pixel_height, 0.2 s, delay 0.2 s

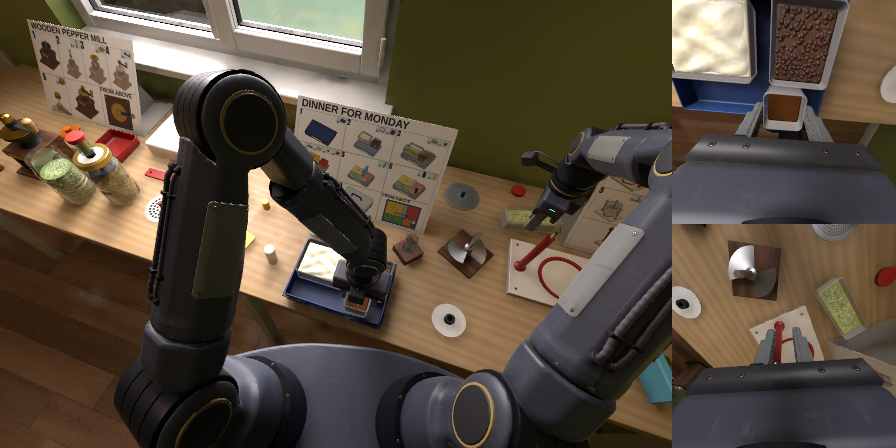R 460 630 415, -1 100 0, 62 1 79, 24. L 51 714 261, 0 100 0, 95 1 -32, 57. Base. Head 5 57. Camera 799, 0 84 54, 100 0 0

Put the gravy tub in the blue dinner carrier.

R532220169500500500500 L357300064500500500490 B500500500 E501500
